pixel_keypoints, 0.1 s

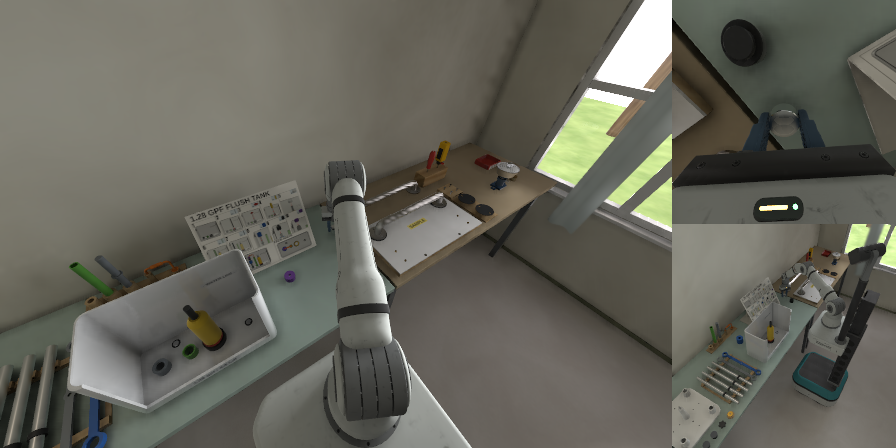R -6 21 1126, 0 71 71, -100 5 -6, 37. Base. Head -32 45. Camera 848, 0 -71 -71

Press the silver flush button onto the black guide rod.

R497463463499495465495495467 E501500
